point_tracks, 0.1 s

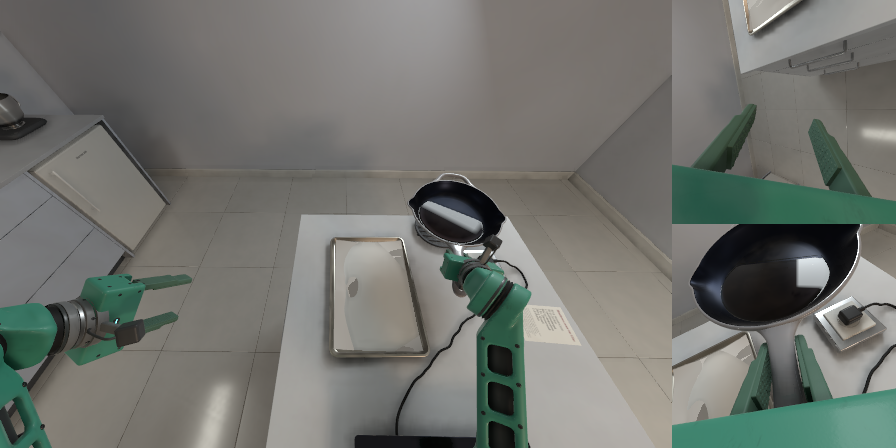R 328 84 620, 20 -20 96, 97 20 -16, 28. L -310 146 440, 29 8 95, -36 93 3, 70. Base. Head 6 50. Camera 1616, 0 -64 -77
0: (469.8, 271.0, 0.504)
1: (444.5, 251.5, 0.623)
2: (462.9, 255.3, 0.616)
10: (98.5, 316.5, 0.326)
11: (169.8, 318.0, 0.442)
12: (185.3, 275.9, 0.439)
base: (0.000, 0.000, 0.000)
head: (0.103, 0.872)

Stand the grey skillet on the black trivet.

0: (470.2, 272.5, 0.502)
1: (451.5, 250.0, 0.615)
2: (459.2, 251.5, 0.612)
10: (99.2, 315.6, 0.326)
11: (170.2, 317.3, 0.442)
12: (185.7, 275.3, 0.440)
base: (0.034, -0.012, 0.019)
